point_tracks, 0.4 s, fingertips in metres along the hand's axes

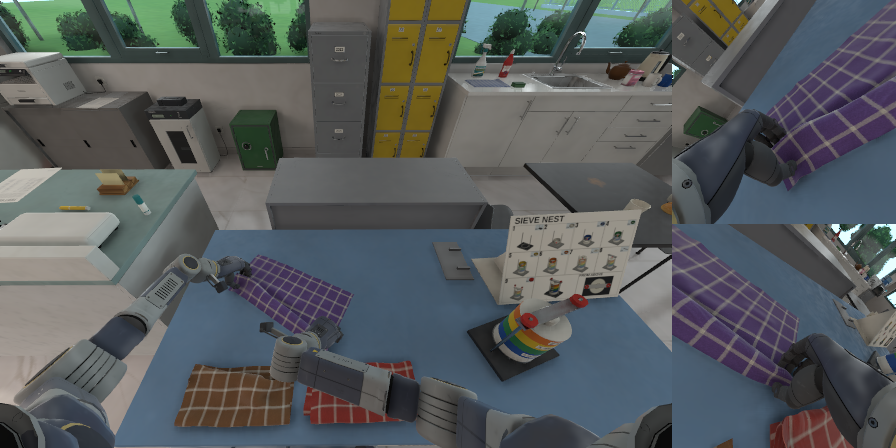R -44 341 720, 2 70 72, 53 -62 58, 22, tips 15 29 124, 21 66 125, 4 66 125, -13 66 122, -28 68 109. L -331 200 863, 3 69 72, -53 62 -57, 28, tips 15 -26 124, 21 -69 125, 4 -69 125, -13 -70 122, -28 -71 109. Base. Head 0 44. Camera 1561, 0 -72 -70
0: (317.0, 322.5, 0.634)
1: (316.1, 345.4, 0.708)
2: (324.1, 332.8, 0.732)
3 thumb: (0.015, 0.029, 0.124)
4 index: (0.021, 0.066, 0.125)
5 middle: (0.004, 0.066, 0.125)
6 ring: (-0.013, 0.066, 0.122)
7 little: (-0.028, 0.068, 0.109)
10: (229.3, 260.2, 0.776)
11: (235.7, 285.2, 0.849)
12: (245.8, 274.9, 0.877)
13 thumb: (0.015, -0.026, 0.124)
14 index: (0.021, -0.069, 0.125)
15 middle: (0.004, -0.069, 0.125)
16 ring: (-0.013, -0.070, 0.122)
17 little: (-0.028, -0.071, 0.109)
base: (0.000, 0.000, 0.000)
head: (0.001, 0.769)

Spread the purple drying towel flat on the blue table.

0: (316.6, 323.4, 0.634)
1: (314.4, 348.4, 0.704)
2: (325.0, 331.6, 0.736)
3 thumb: (0.014, 0.019, 0.125)
4 index: (0.021, 0.070, 0.125)
5 middle: (0.004, 0.070, 0.125)
6 ring: (-0.013, 0.071, 0.122)
7 little: (-0.028, 0.073, 0.109)
10: (228.1, 262.0, 0.774)
11: (232.4, 288.9, 0.842)
12: (246.7, 274.5, 0.880)
13 thumb: (0.015, -0.012, 0.124)
14 index: (0.021, -0.075, 0.125)
15 middle: (0.004, -0.075, 0.125)
16 ring: (-0.013, -0.076, 0.122)
17 little: (-0.028, -0.077, 0.109)
